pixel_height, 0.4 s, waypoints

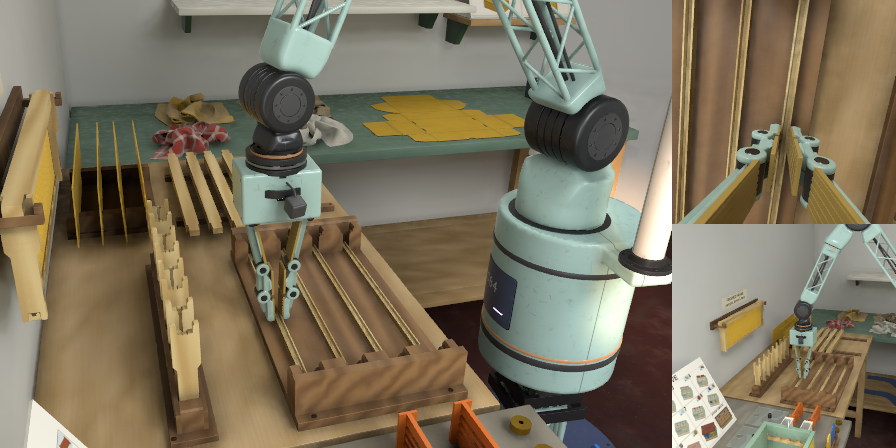R -76 580 929, 0 100 1, -95 0 -31, 11. Base. Camera 621, 2 42 91, 100 -4 0

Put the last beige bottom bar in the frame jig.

R275303040500500500515 B500500500
